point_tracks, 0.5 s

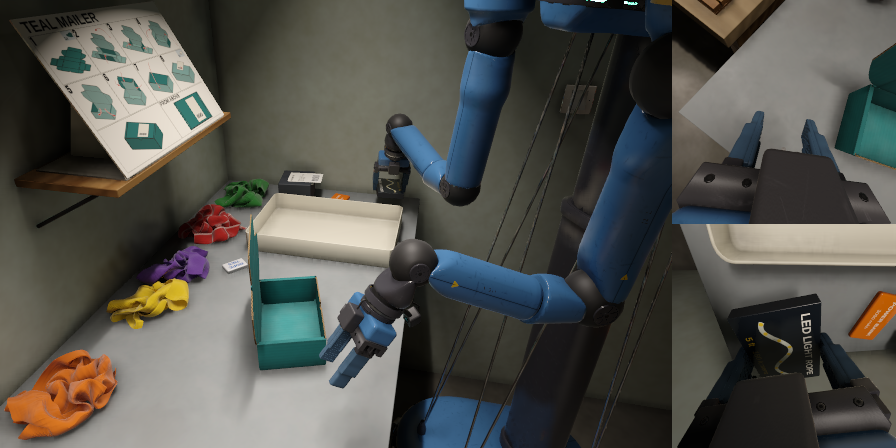R 175 -125 1560, -6 73 68, -100 -6 -2, 84. L -2 238 797, -55 80 25, -29 -46 84, 50. Base. Camera 1548, 1 -87 -48
0: (393.4, 154.4, 1.478)
1: (404.0, 185.8, 1.561)
2: (372.5, 183.9, 1.559)
10: (374.6, 311.6, 0.767)
11: (327.6, 351.0, 0.826)
12: (339.9, 381.0, 0.767)
base: (0.000, 0.000, 0.000)

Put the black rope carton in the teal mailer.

0: (379.5, 152.6, 1.381)
1: (386.4, 188.1, 1.463)
2: (354.2, 182.8, 1.454)
10: (374.8, 311.8, 0.767)
11: (327.8, 351.1, 0.826)
12: (340.1, 381.1, 0.767)
